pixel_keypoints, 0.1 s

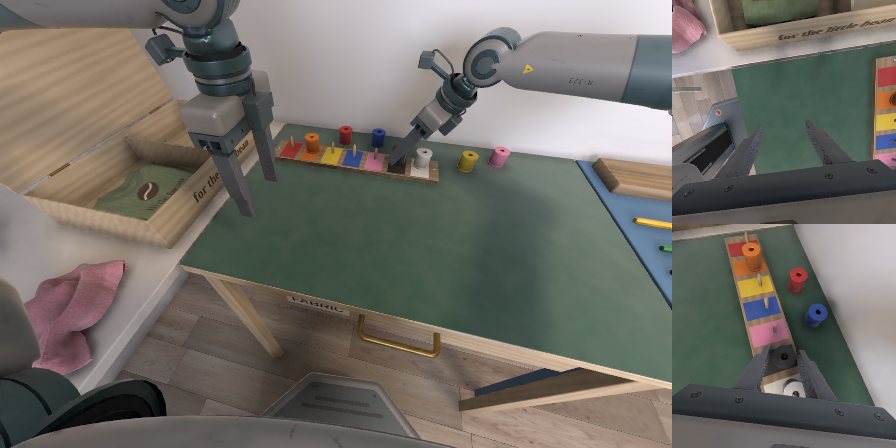R 159 -180 620, -36 35 86, 63 -59 50, 50. L -130 -57 417, 0 65 76, 24 -74 63, 80. Base. Camera 1193, 0 -65 -76

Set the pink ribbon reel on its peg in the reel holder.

R598322456 L403349500436423500410480500 B500500500
